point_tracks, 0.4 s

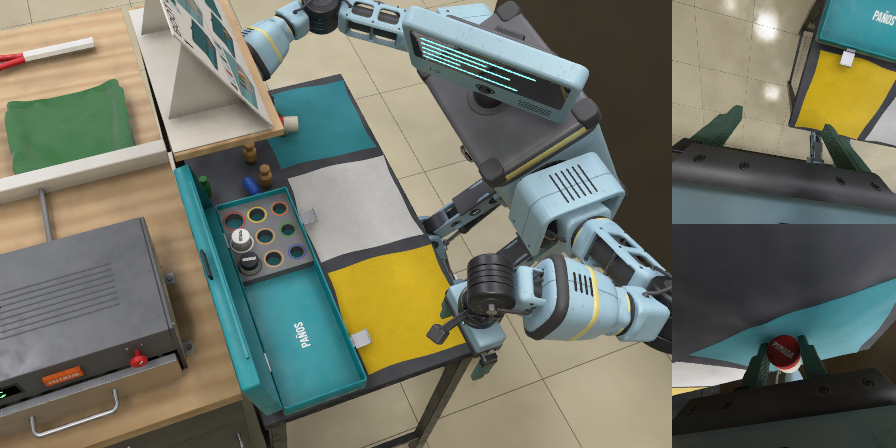R -138 -250 1682, 60 38 70, -12 -83 55, 39. L 218 205 1140, -5 56 83, -35 -79 51, 110. Base. Camera 1278, 5 -56 -83
0: (248.2, 100.9, 1.597)
1: (281.8, 133.5, 1.666)
2: (280.1, 116.2, 1.698)
10: (476.6, 310.4, 1.041)
11: (444.7, 309.4, 1.173)
12: (478.4, 375.5, 1.107)
base: (0.000, 0.000, 0.000)

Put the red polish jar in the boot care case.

0: (251.1, 94.1, 1.580)
1: (281.4, 128.5, 1.654)
2: (279.9, 112.9, 1.683)
10: (476.6, 310.4, 1.041)
11: (444.8, 309.4, 1.173)
12: (478.5, 375.5, 1.107)
